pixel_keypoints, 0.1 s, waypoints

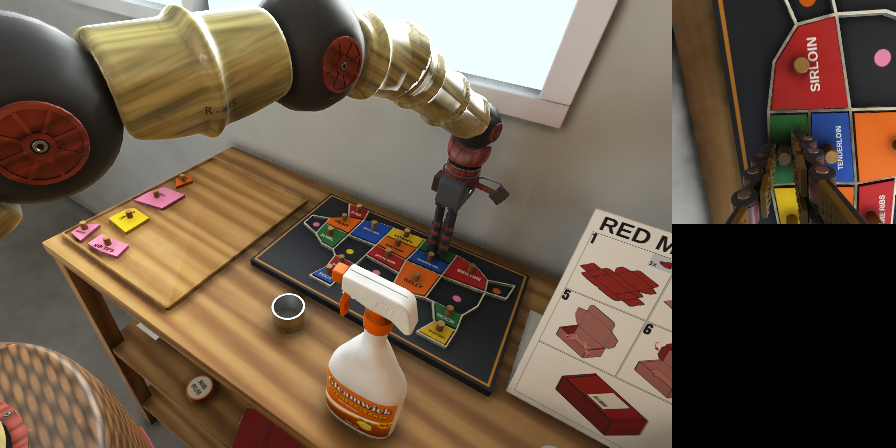R 232 41 842, -5 78 63, -59 48 -65, 15. Base. Camera 1450, 6 -78 -63

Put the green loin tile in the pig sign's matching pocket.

R616459499608516506597535492 B499500500
